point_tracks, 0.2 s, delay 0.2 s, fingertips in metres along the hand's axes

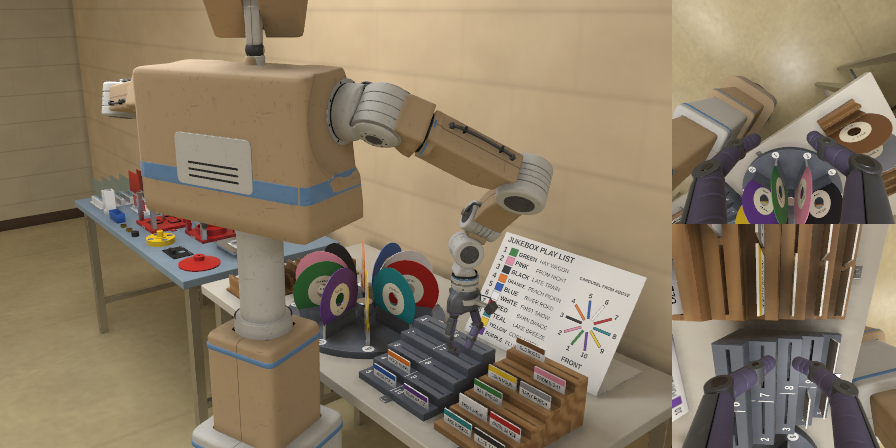R 285 277 1528, 3 95 32, -81 21 -55, 18, tips 0 -18 146, 0 17 147. L -358 -9 1877, 1 97 25, -3 -25 97, 52, tips 0 34 146, 0 -34 146. Base. Camera 880, -1 -95 -31
0: (463.3, 297.5, 1.490)
1: (467.5, 343.5, 1.539)
2: (455.5, 348.8, 1.517)
3 thumb: (0.000, -0.018, 0.146)
4 index: (0.000, 0.017, 0.147)
10: (202.9, 177.0, 1.846)
11: (207.5, 216.5, 1.912)
12: (203.4, 223.0, 1.842)
13 thumb: (0.000, 0.034, 0.146)
14 index: (0.000, -0.034, 0.146)
base: (0.000, 0.000, 0.000)

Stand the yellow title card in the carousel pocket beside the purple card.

0: (499.4, 310.6, 1.446)
1: (503.7, 357.0, 1.496)
2: (491.9, 363.0, 1.475)
10: (203.1, 176.9, 1.846)
11: (207.7, 216.4, 1.911)
12: (203.6, 223.0, 1.841)
13 thumb: (0.000, 0.034, 0.145)
